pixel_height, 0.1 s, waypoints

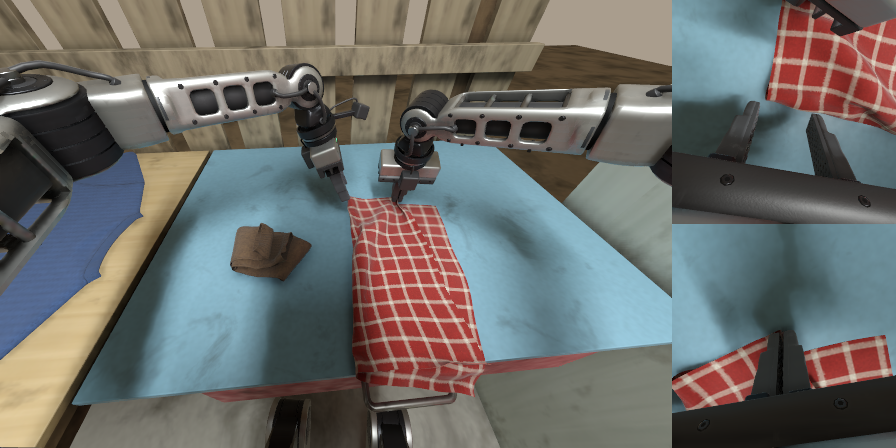R 145 347 429, 2 97 25, 100 0 -9, 2. L 15 307 409, 35 94 0, 8 -3 -100, 46. Base. Head 3 46. Camera 504, 0 72 70, 100 0 0

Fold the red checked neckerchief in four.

R400188181500501500498 L342187197498500500500 B500500500
